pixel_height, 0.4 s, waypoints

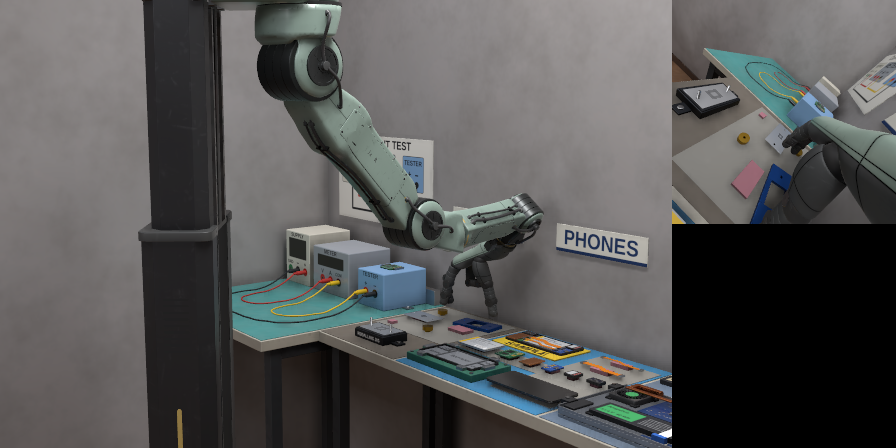R 306 519 2095, -1 100 5, -68 -5 73, 115, tips 19 -11 148, 31 123 150, 8 123 150, -13 48 80. Base. Camera 578, 0 16 99, 100 1 0

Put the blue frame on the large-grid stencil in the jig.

R476311037500496498499t500500500i500500501m500500500r500500500 B500500500
